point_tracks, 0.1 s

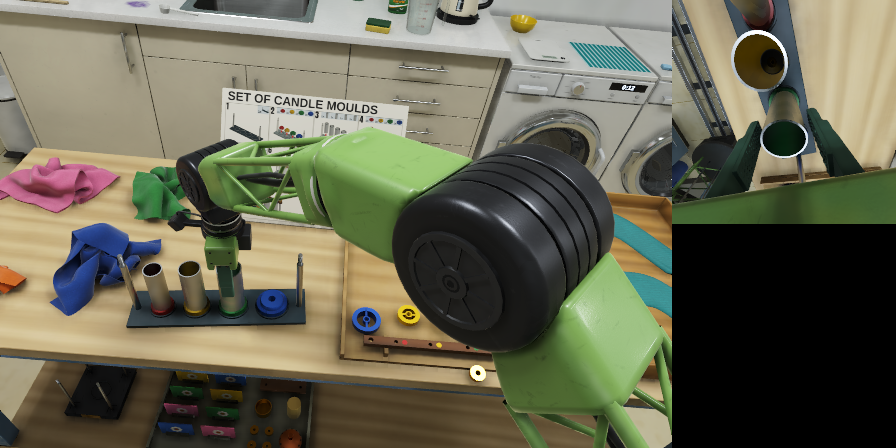R -197 102 849, -7 73 68, -8 -68 73, 58. Base. Camera 760, 8 -73 -68
0: (222.8, 231.9, 0.767)
1: (226.9, 294.9, 0.820)
2: (230.8, 262.5, 0.877)
base: (0.000, 0.000, 0.000)

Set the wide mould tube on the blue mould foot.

0: (222.1, 227.0, 0.759)
1: (226.3, 290.9, 0.813)
2: (230.3, 258.5, 0.869)
